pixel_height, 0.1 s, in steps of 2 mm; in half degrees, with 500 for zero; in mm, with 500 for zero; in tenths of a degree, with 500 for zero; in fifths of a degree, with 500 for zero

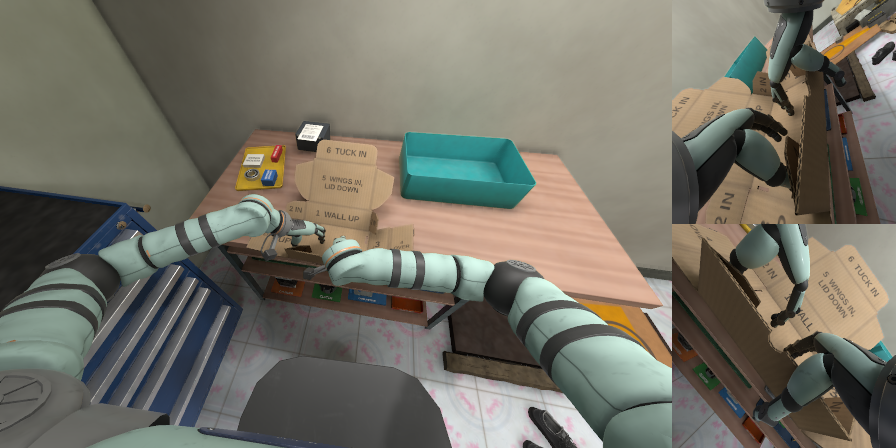R 3 555 300, 0 100 1, 2 -1 100, 81, tips 13 -6 103, 18 88 105, 3 90 105. L -82 541 343, 5 100 2, -90 5 -42, 59, tips 13 -4 105, 17 -75 105, 4 -75 105. Base. Head 6 46. Camera 1369, -1 79 61, 100 1 0

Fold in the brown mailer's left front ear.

R339262402495501500487t500500500i500500500m499490503 L311245413501489500499t501499501i500500500m500500500 B500500500
